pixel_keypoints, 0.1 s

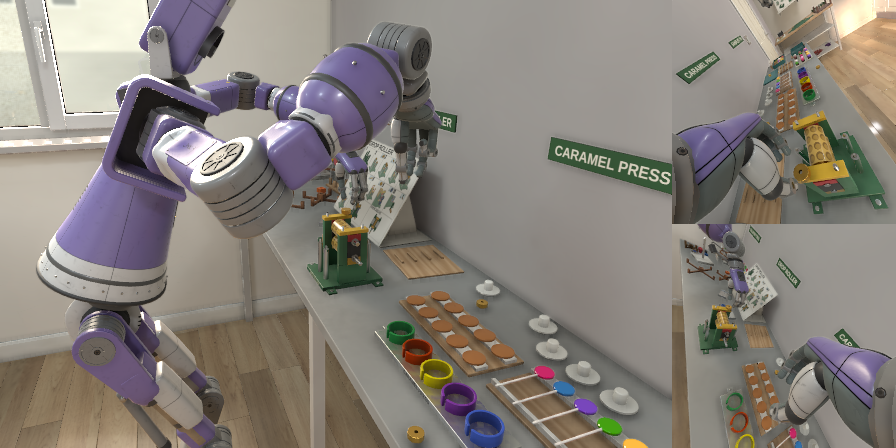R 124 -89 808, 0 94 35, 49 -30 82, 37, tips 15 21 124, 23 73 125, 6 73 125, -10 40 66. L 37 -75 1306, -1 94 35, -62 -28 74, 34, tips 15 -22 124, 24 -71 126, 6 -71 125, -10 -40 66. Base. Camera 592, 1 -94 -35

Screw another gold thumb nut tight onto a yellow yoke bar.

R575314500565427497578416503t500500500i500499500m500501500r500500500 L522390502511452500530458504t500500500i500500500m500500500r500500500
